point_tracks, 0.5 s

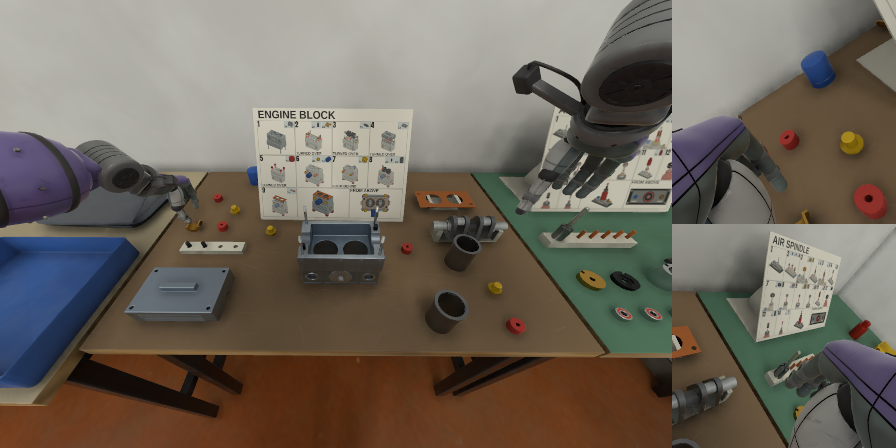R 335 -46 359, 0 71 71, 87 -35 35, 96, tips 15 -12 123, 21 106 124, 4 106 125, -12 107 122. L -386 -34 599, 0 71 70, 11 70 -71, 27, tips 15 -18 124, 15 -75 126, 6 -44 74, -10 -40 66. Base. Head 0 45. Camera 1265, 0 -71 -71
0: (608.3, 116.2, 0.274)
1: (523.1, 206.1, 0.339)
2: (562.2, 183.9, 0.380)
3: (0.015, -0.012, 0.123)
4: (0.021, 0.106, 0.124)
5: (0.004, 0.106, 0.125)
6: (-0.012, 0.107, 0.122)
10: (166.8, 171.0, 0.515)
11: (187.5, 216.2, 0.583)
12: (193.5, 204.7, 0.616)
13: (0.015, -0.018, 0.124)
14: (0.015, -0.075, 0.126)
15: (0.006, -0.044, 0.074)
16: (-0.010, -0.040, 0.066)
base: (0.000, 0.000, 0.000)
head: (0.000, 0.785)

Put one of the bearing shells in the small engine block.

0: (608.1, 116.3, 0.275)
1: (522.9, 206.1, 0.339)
2: (562.0, 183.9, 0.380)
6: (-0.013, 0.107, 0.122)
10: (174.7, 184.0, 0.541)
11: (193.4, 225.5, 0.610)
12: (198.8, 214.0, 0.642)
head: (0.000, 0.783)
